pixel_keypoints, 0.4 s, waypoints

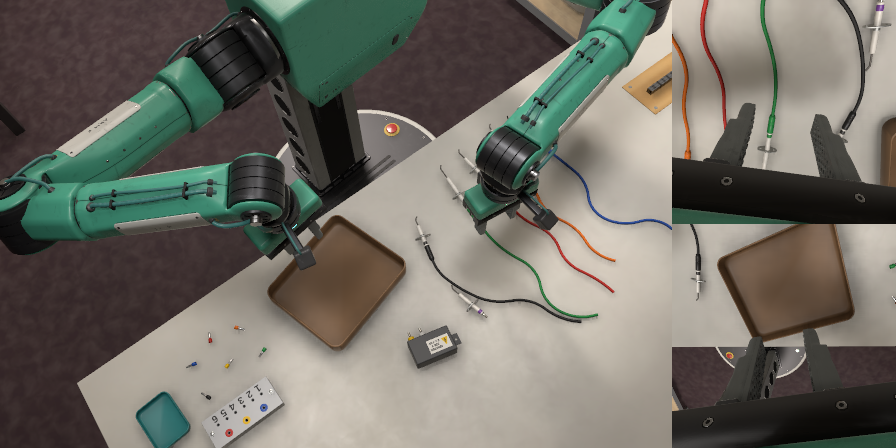R -49 26 1057, 25 35 90, -74 68 -5, 34. L 275 -9 1165, 12 42 90, -88 46 -9, 50. Camera 1983, -13 -44 -89

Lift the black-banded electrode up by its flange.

R452485506493502503469538507 L585461570568513566603493563
